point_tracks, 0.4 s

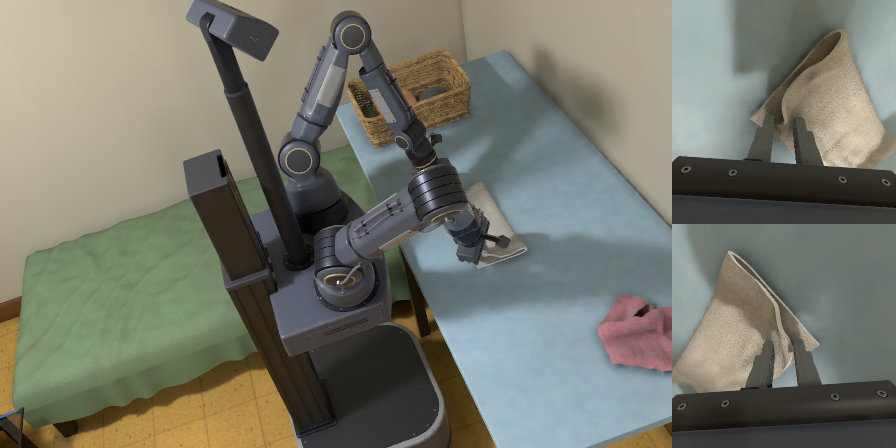R 369 72 1815, 38 37 85, -32 91 -25, 20. L 311 -72 1981, 52 74 42, 66 -4 -75, 20. Base. Camera 2201, -22 -70 -68
0: (470.0, 234.7, 1.713)
1: (482.4, 244.1, 1.820)
2: (478.1, 258.8, 1.810)
10: (426.8, 163.3, 1.930)
11: (452.7, 196.4, 1.966)
12: (441.3, 197.4, 1.996)
base: (0.000, 0.000, 0.000)

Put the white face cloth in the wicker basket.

0: (470.5, 220.8, 1.689)
1: (481.1, 238.5, 1.793)
2: (476.4, 252.4, 1.777)
10: (428.6, 152.7, 1.899)
11: (449.3, 187.6, 1.951)
12: (437.0, 186.7, 1.978)
